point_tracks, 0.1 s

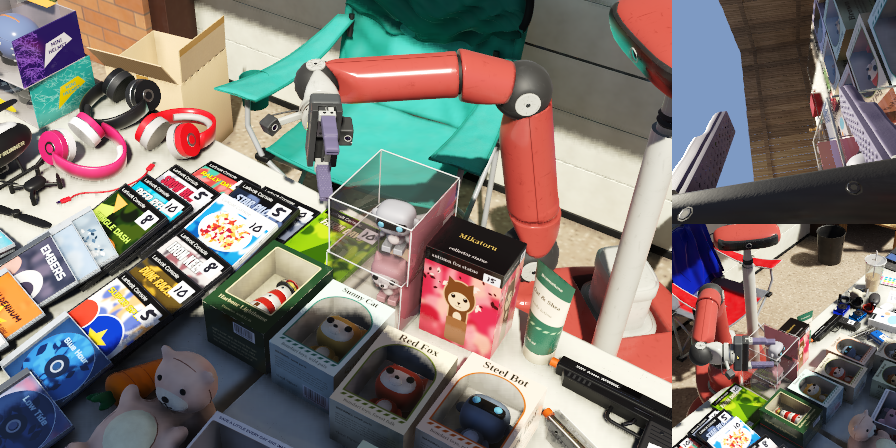R -11 -79 1280, 9 70 -71, -10 71 69, 81. Camera 1756, 0 -77 -64
0: (321.2, 120.1, 1.365)
1: (330.9, 143.4, 1.245)
2: (324.8, 195.0, 1.315)

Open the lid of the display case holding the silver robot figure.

0: (321.9, 118.1, 1.362)
1: (331.7, 141.2, 1.242)
2: (325.6, 193.0, 1.312)
